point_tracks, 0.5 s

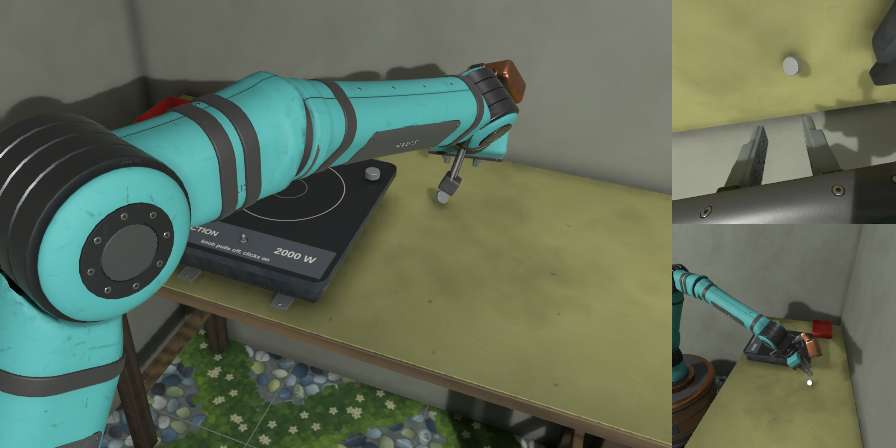R 207 -109 1051, 11 18 98, -98 -13 13, 36. Base. Camera 639, 1 -80 -59
0: (468.4, 132.8, 0.934)
1: (478.6, 158.4, 1.048)
2: (444.2, 154.4, 1.055)
base: (0.000, 0.000, 0.000)

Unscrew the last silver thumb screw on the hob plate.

0: (432.6, 108.3, 0.944)
1: (466.0, 156.9, 1.026)
2: (438.1, 144.3, 1.058)
